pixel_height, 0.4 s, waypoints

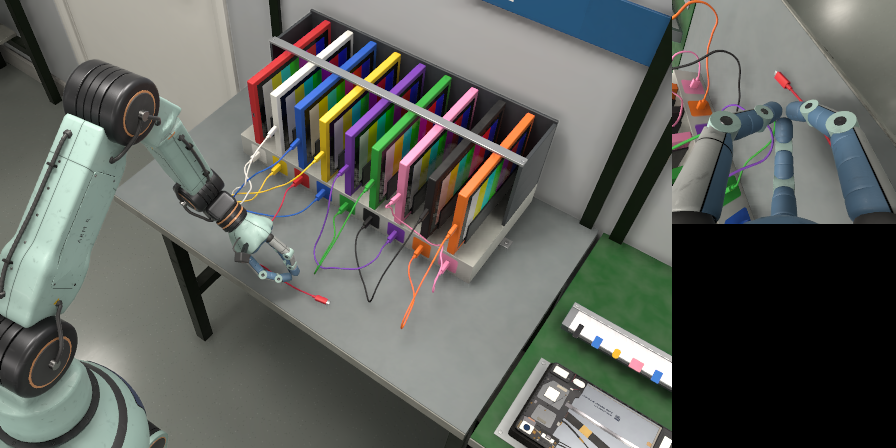R -101 1141 772, 66 68 -31, -62 74 27, 5, tips 0 -11 147, 10 5 147, -9 5 147. Base. Camera 1205, -1 79 62, 100 1 0

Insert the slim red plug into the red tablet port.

R310292015502501499500i500500500m500500500 B500500500
